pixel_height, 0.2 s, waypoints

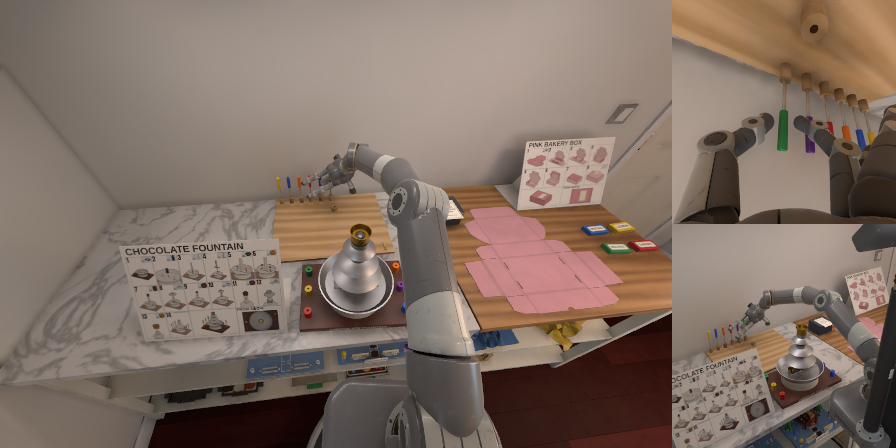R -22 660 918, -35 76 54, -84 -1 -54, 26, tips 0 -26 176, 30 125 156, 0 24 178, -30 124 158. Base. Camera 782, 0 71 70, 100 0 0

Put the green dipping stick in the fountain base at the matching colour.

R330180122500500500501t500500500i500500500m500500500r500501499 B500500500
